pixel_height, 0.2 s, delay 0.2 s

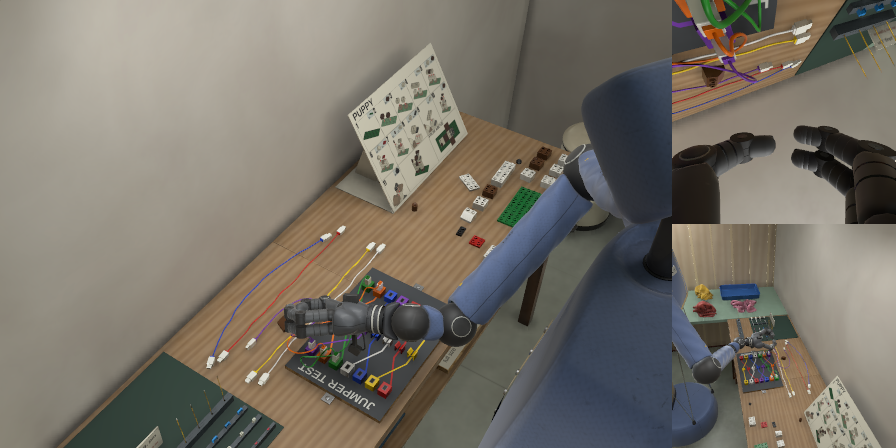R -107 1299 1078, -94 20 28, -35 -47 -81, 19, tips 0 -21 158, 15 20 160, -15 20 160. Base. Camera 1445, -1 69 72, 100 1 0

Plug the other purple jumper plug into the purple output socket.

R281306151584476465501t500500500i500500500m500500500 B500500500
